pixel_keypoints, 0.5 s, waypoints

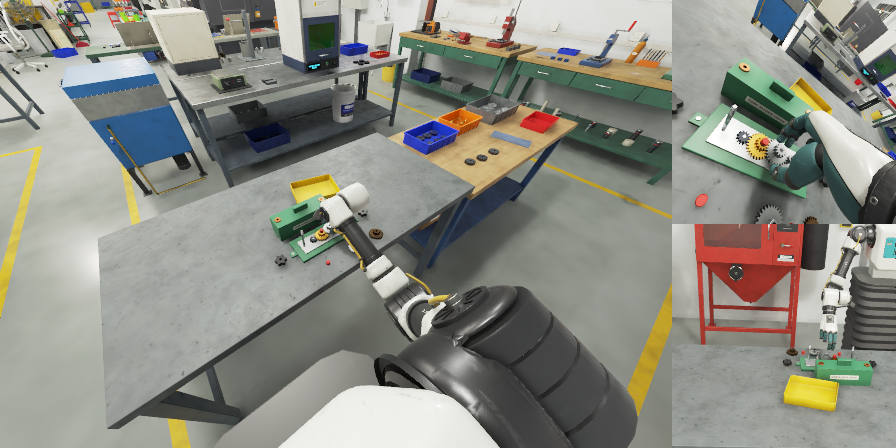R -23 0 830, -1 67 74, -53 -64 56, 35, tips 15 22 124, 24 72 126, 6 72 125, -10 40 66, -22 39 60. Base. Head -36 47. Camera 708, 0 -68 -74

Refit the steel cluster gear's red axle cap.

R490501427497546430486527439t500499500i500500500m500501500r500500499l500500500 B500500500
